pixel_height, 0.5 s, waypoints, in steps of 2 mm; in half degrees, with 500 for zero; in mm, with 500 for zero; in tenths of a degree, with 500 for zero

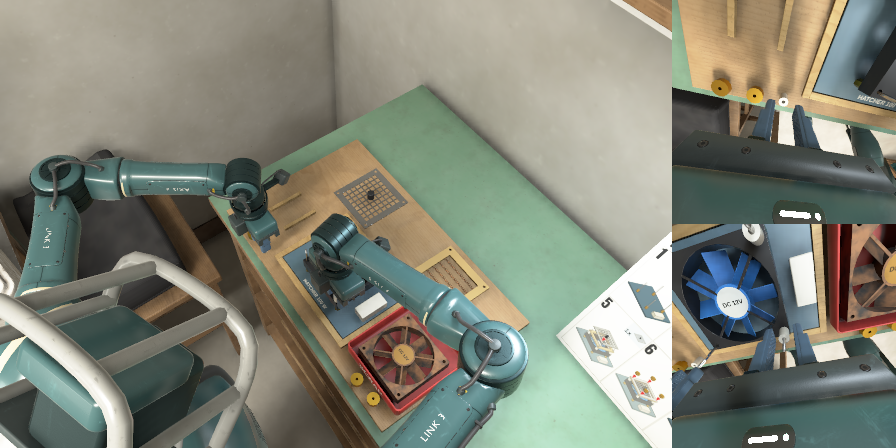R -25 977 467, -1 100 -1, 56 0 -83, 26. L -184 996 603, 1 100 0, 57 0 -82, 26. Base. Camera 1854, -2 84 54, 100 3 0

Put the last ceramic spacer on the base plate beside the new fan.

R337294439500499499500 L262245415501501500500 B499500500
